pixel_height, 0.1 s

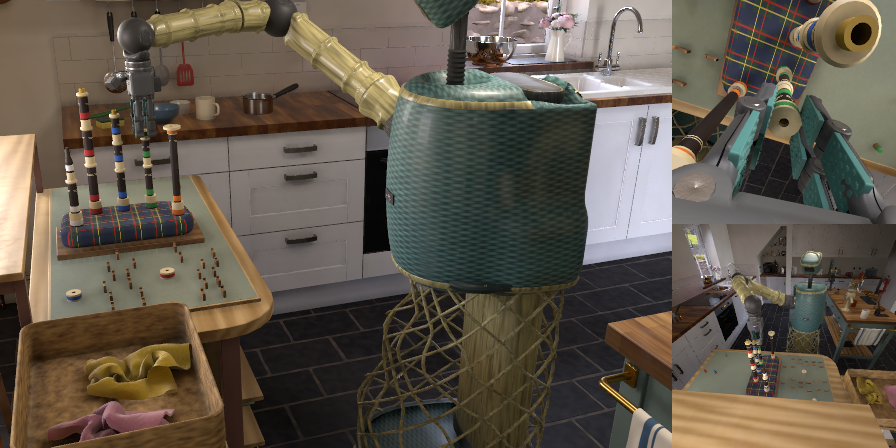R -486 450 1812, 0 100 1, -40 -1 92, 24. Base. Camera 741, 0 36 93, 100 -1 0

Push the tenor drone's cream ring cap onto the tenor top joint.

R143127291500500499476 B500500500
